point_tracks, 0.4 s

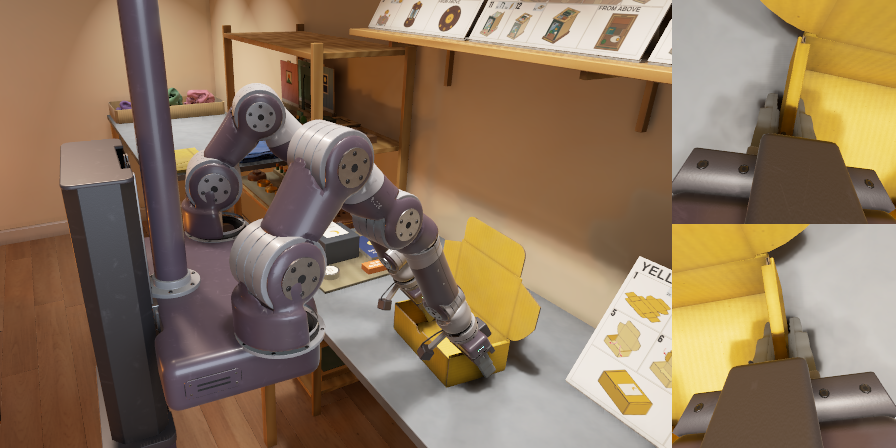R 316 303 1138, 49 71 51, 40 34 -85, 14. L 229 218 1325, 43 69 58, 42 42 -81, 15. Base. Camera 756, 2 -92 -40
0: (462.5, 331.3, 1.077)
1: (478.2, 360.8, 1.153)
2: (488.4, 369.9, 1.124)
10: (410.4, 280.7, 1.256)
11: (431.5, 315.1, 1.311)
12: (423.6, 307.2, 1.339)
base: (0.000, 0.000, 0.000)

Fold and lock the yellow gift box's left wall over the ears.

0: (461.3, 333.6, 1.080)
1: (479.3, 364.0, 1.152)
2: (487.6, 371.2, 1.128)
10: (412.0, 287.9, 1.250)
11: (430.7, 317.8, 1.319)
12: (422.9, 309.8, 1.343)
